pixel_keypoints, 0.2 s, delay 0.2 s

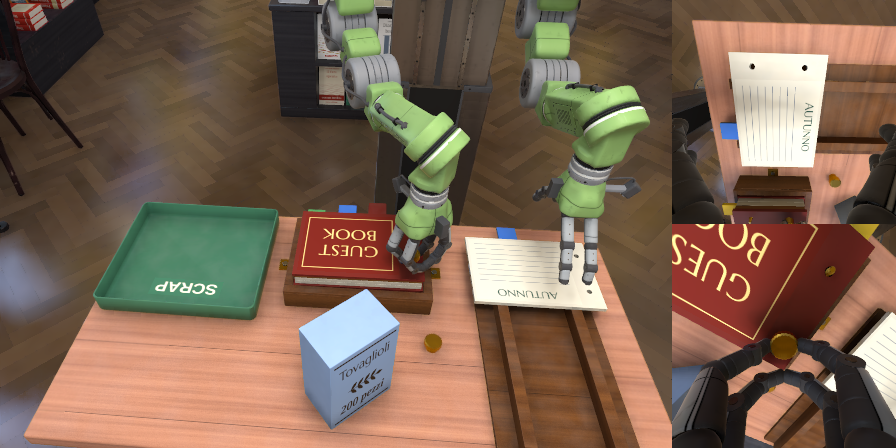R 148 66 893, 0 72 69, 87 -34 35, 23, tips 19 -19 146, 18 20 146, -18 4 140, -18 -5 141. L 396 29 878, 1 72 69, -8 69 -72, 126, tips 18 100 127, 18 -102 129, -18 -102 129, -18 102 129. Base. Camera 1609, 0 -72 -69

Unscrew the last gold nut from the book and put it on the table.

R588478497573555500586547494t500536478i501451467m500471479r500530478 L742446500729569500710482500t500501499i500499499m500499499r500501499 B500500500
